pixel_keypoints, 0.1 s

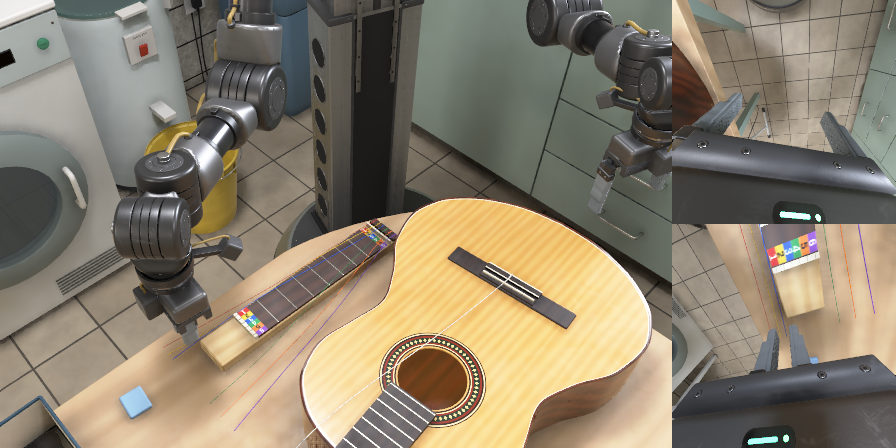R -207 145 925, 1 67 74, 62 58 -53, 16. L 457 -49 1055, 1 68 74, 91 -31 27, 110. Base. Camera 1589, -1 -68 -74

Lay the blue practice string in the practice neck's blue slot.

R333578503 L812367503 B500500500
